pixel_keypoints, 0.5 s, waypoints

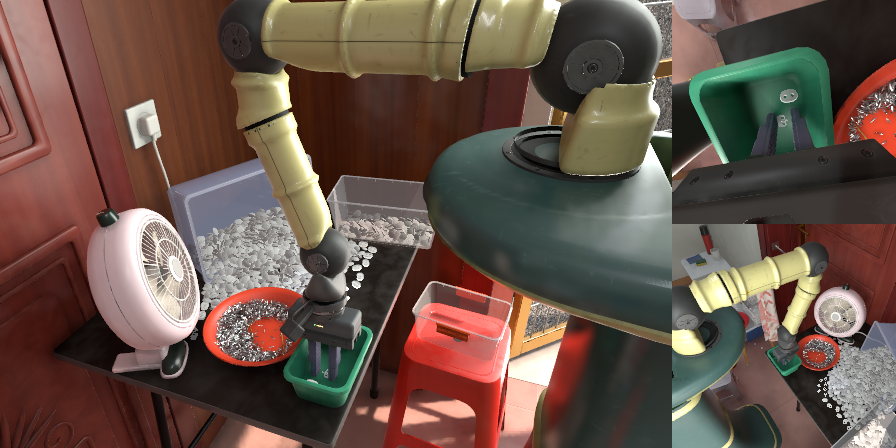R -20 247 808, -1 91 40, -94 -15 31, 20. Camera 640, -3 -86 -51

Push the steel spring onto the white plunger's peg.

R488627500497720501479712499
